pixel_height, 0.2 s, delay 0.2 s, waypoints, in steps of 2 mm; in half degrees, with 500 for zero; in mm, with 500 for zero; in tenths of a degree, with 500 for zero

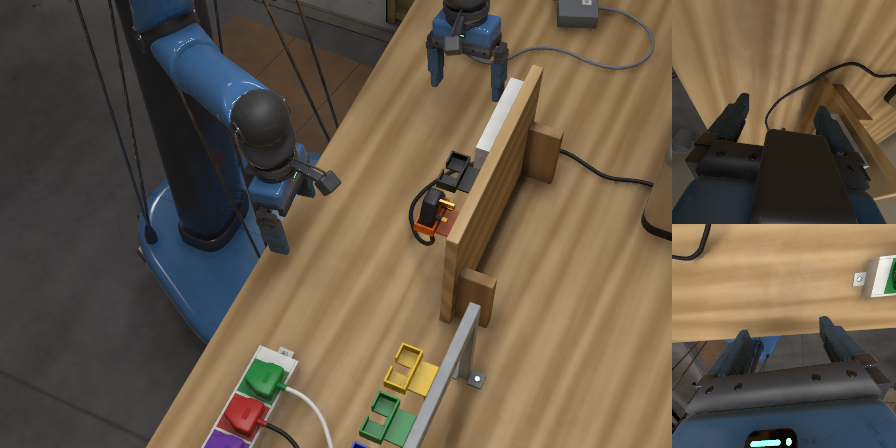R -116 1260 858, 11 99 -2, -35 2 -94, 94. L 156 1262 1108, 5 98 -21, 88 -15 -46, 94. Base. Camera 2241, -3 83 56, 100 4 0

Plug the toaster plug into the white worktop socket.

R288216491500500499500 L463082491500500499500 B427458500
